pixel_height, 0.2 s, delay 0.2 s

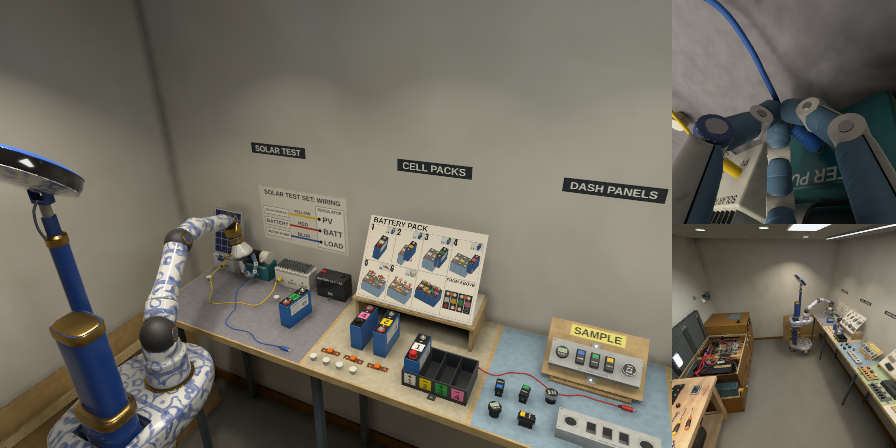R -424 1067 1732, 26 95 -18, 23 12 97, 0, tips 0 -10 148, 8 0 147, -6 -1 146. Base. Camera 1114, -2 44 90, 100 6 0

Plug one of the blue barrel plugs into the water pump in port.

R250273050501500500499t500514493i487496492m513498493 B500500500
